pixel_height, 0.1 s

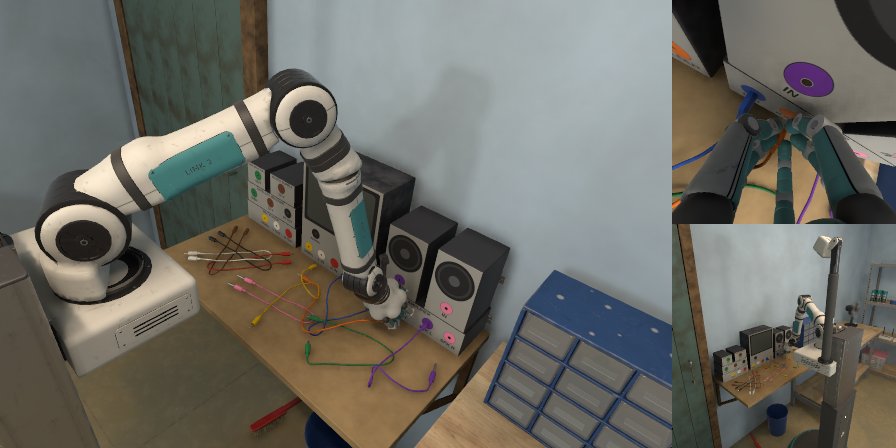R 212 798 818, 46 78 42, 47 19 -86, 16, tips 0 -16 147, 15 -4 146, 9 13 147, -9 14 147, -15 -6 147. Base. Camera 853, 4 55 83, 100 -7 0

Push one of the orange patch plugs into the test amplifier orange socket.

R396311055500500500502i500499500m500500500r497471485l513525486
